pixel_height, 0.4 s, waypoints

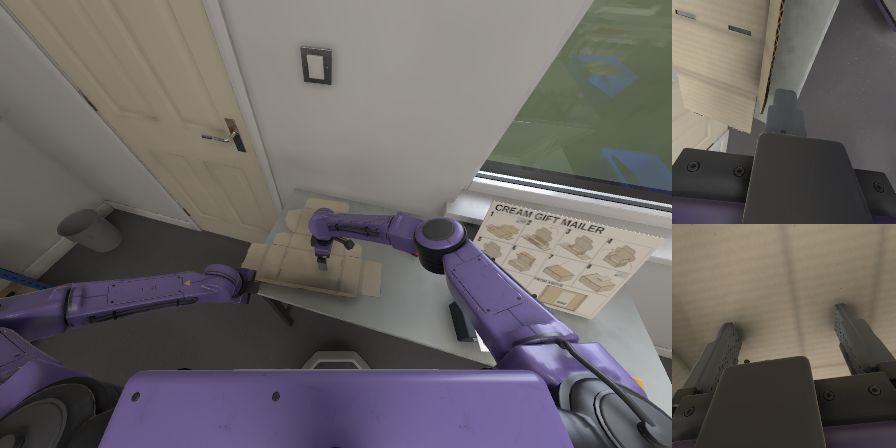R -38 753 387, 0 100 0, 18 0 98, 94. L -259 708 251, 9 95 30, -15 31 -94, 0. Base. Head 0 55. Camera 768, 0 82 58, 100 0 0

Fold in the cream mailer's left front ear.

R325256000500499500501 L258277042517501494500 B500500500
